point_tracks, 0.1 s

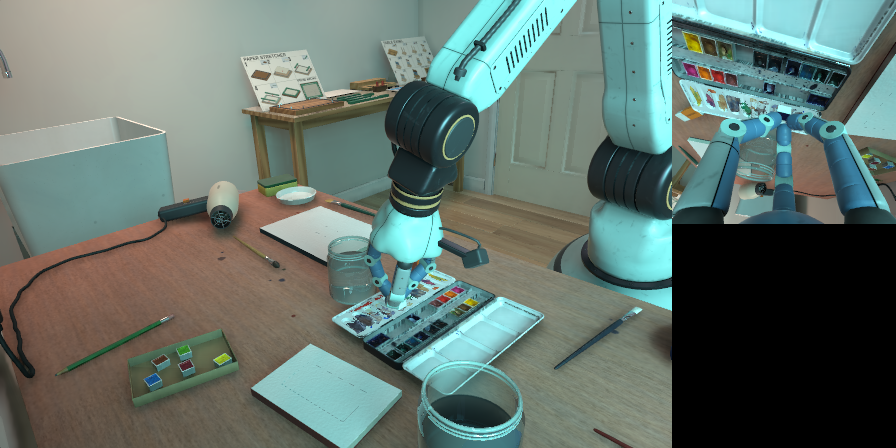R 80 94 643, -8 79 60, -92 18 -36, 4, tips 0 -12 146, 8 8 146, -6 3 144. Base. Camera 409, -7 -92 -39
0: (408.3, 222.0, 0.571)
1: (400.5, 289.4, 0.647)
2: (385.5, 293.4, 0.639)
3: (0.000, -0.012, 0.146)
4: (0.008, 0.008, 0.146)
5: (-0.006, 0.003, 0.144)
base: (0.000, 0.000, 0.000)

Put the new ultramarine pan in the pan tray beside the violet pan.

0: (411.1, 227.2, 0.570)
1: (404.1, 292.1, 0.649)
2: (391.2, 295.5, 0.643)
3: (0.000, -0.008, 0.145)
4: (0.005, 0.002, 0.144)
5: (-0.005, 0.003, 0.144)
